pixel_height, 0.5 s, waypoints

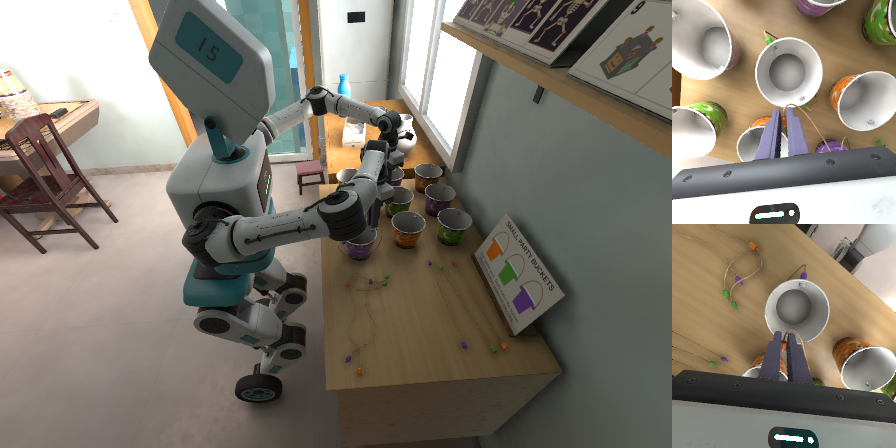R 97 663 743, 0 100 -1, -49 1 87, 10. L 159 663 935, 1 100 -1, 51 -1 -86, 10. Base. Camera 799, -2 67 75, 100 4 0

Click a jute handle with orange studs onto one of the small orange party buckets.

R359209118500438500490 L379183117501440501490 B500500500
